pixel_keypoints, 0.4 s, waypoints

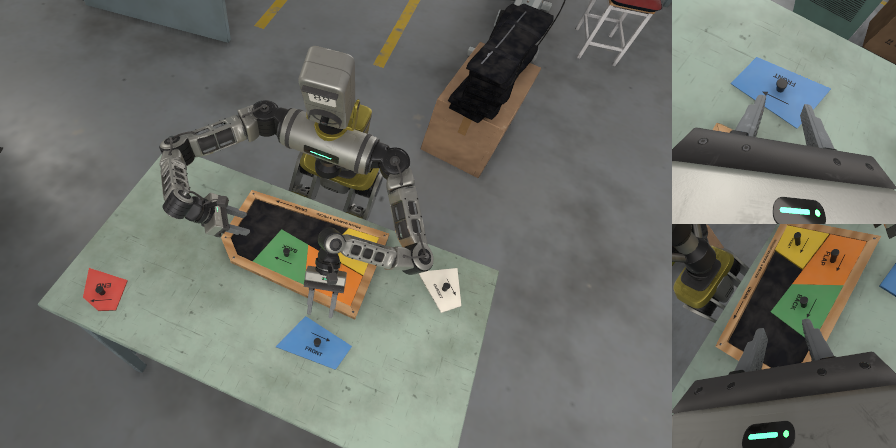R -269 -3 1300, 65 23 73, 26 83 -49, 50. L -44 245 1257, -15 96 24, -99 -16 3, 50. Base. Camera 1293, 7 -52 -85

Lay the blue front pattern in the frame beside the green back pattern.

R372482500 L484610513468667511493669514 B500500500
